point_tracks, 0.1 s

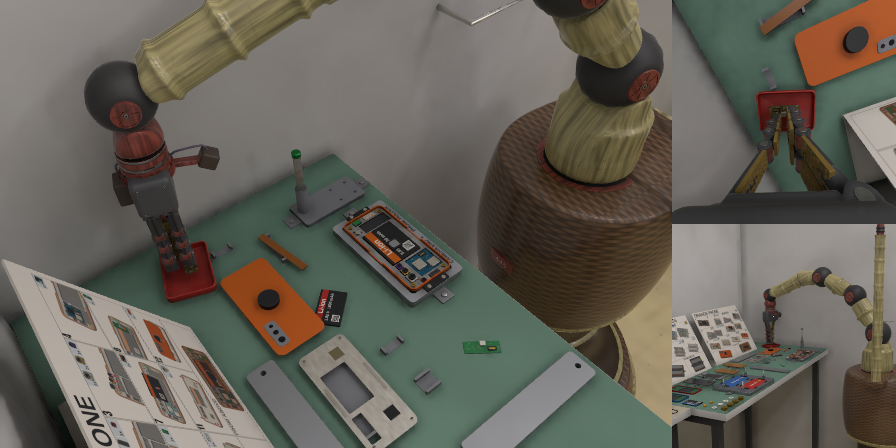R -236 45 903, 5 69 72, 31 67 -67, 8. Base. Camera 1567, -4 -69 -72
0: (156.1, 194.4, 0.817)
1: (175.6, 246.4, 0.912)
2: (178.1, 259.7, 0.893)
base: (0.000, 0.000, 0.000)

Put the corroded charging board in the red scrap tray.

0: (161.5, 197.4, 0.821)
1: (180.4, 249.2, 0.916)
2: (182.9, 261.6, 0.899)
